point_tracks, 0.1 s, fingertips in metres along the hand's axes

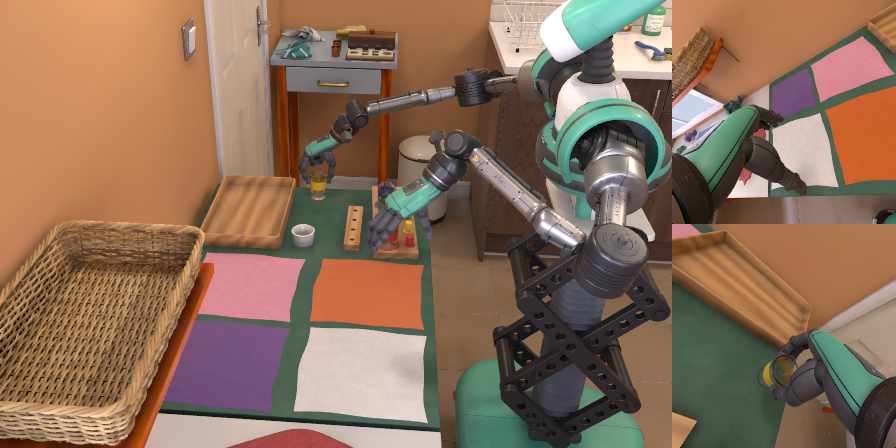R -51 -130 2028, -1 86 51, -100 -6 8, 41, tips 15 17 125, 24 73 125, 6 74 125, -10 40 59, -21 40 53. L 128 27 1403, -1 86 51, 98 -9 18, 96, tips 15 12 123, 21 -106 124, 4 -106 125, -13 -107 122, -28 -104 102. Base. Camera 1782, 1 -86 -52
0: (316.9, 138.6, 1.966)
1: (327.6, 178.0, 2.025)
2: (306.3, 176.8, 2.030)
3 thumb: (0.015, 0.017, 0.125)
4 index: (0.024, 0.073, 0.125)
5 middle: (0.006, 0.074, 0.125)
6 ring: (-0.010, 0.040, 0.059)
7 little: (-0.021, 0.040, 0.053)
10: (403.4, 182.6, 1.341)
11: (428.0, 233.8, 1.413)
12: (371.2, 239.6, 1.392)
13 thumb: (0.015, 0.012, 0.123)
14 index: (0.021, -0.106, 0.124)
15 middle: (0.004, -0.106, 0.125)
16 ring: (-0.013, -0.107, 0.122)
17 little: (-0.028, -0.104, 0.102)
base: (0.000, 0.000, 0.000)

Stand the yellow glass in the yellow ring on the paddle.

0: (316.8, 134.4, 1.960)
1: (324.9, 173.9, 2.019)
2: (308.8, 173.0, 2.023)
3 thumb: (0.016, 0.035, 0.121)
4 index: (0.023, 0.063, 0.124)
5 middle: (0.006, 0.065, 0.122)
6 ring: (-0.010, 0.041, 0.057)
7 little: (-0.021, 0.040, 0.052)
10: (403.6, 182.5, 1.341)
11: (428.2, 233.8, 1.413)
12: (371.3, 239.5, 1.392)
